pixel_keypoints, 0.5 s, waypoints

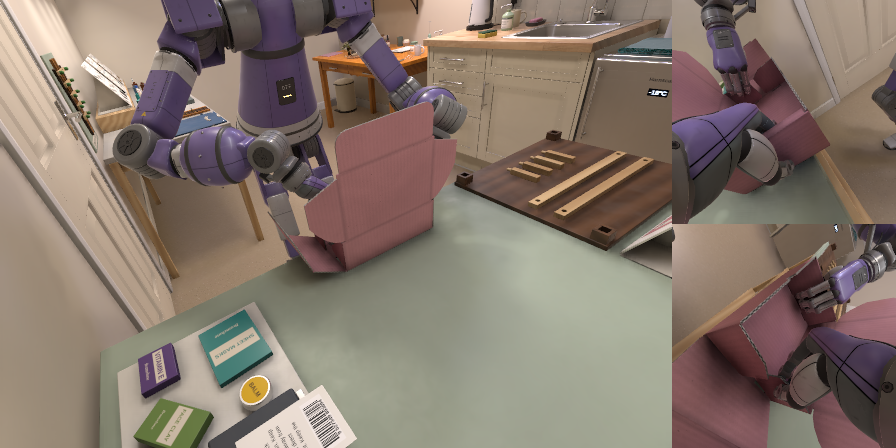R -2 29 719, 20 98 5, 89 -21 40, 0, tips 15 38 123, 20 51 124, 3 49 124, -11 48 119. L 176 -52 841, 14 82 56, 85 -38 35, 12, tips 16 -40 122, 21 -67 124, 4 -68 124, -13 -68 121. Base. Camera 1261, -14 -82 -56

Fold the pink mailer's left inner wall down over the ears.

R488436497495521500503518500t500525489i499485493m501493496r499501501 L568401499573465496566470501t502478490i499514496m500507498r501505499 B500500500
